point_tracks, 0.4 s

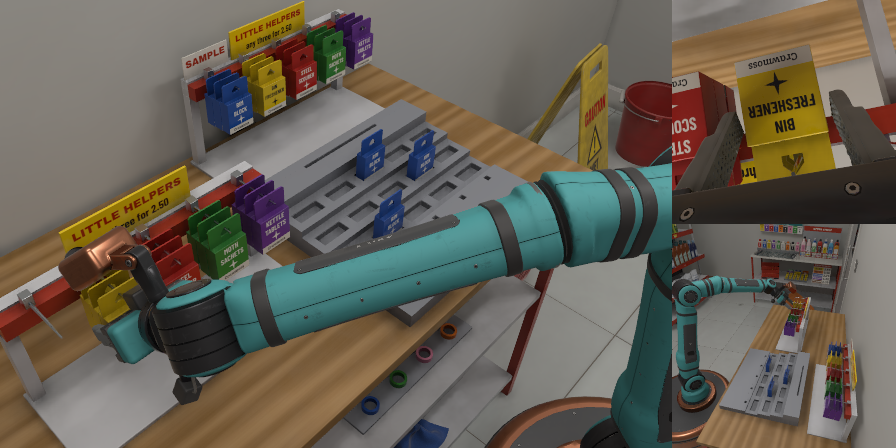R -270 120 872, -59 6 80, -69 47 -54, 69. Camera 854, 2 -74 -68
0: (163.1, 320.4, 0.776)
1: (155.9, 296.7, 0.897)
2: (97.3, 334.1, 0.848)

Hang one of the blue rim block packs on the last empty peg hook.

0: (177.9, 321.7, 0.748)
1: (168.3, 297.0, 0.868)
2: (108.4, 335.7, 0.820)
